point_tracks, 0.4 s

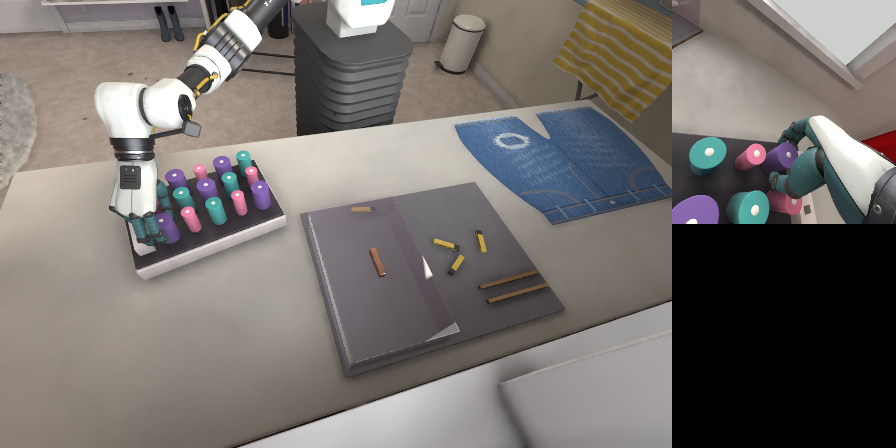R -341 3 614, -6 58 81, 2 81 -58, 42, tips 15 20 124, 24 78 126, 6 76 125, -10 42 56, -22 42 51. Base. Camera 621, 8 -57 -82
0: (134.8, 182.7, 0.516)
1: (167.6, 211.9, 0.631)
2: (158.3, 237.3, 0.596)
3: (0.015, 0.020, 0.124)
4: (0.024, 0.078, 0.126)
5: (0.006, 0.076, 0.125)
6: (-0.010, 0.042, 0.056)
7: (-0.022, 0.042, 0.051)
base: (0.000, 0.000, 0.000)

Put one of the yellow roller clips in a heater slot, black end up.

0: (125.9, 170.2, 0.493)
1: (161.7, 202.7, 0.608)
2: (151.5, 229.1, 0.572)
3: (0.015, 0.019, 0.124)
4: (0.024, 0.076, 0.126)
6: (-0.010, 0.041, 0.062)
7: (-0.021, 0.039, 0.058)
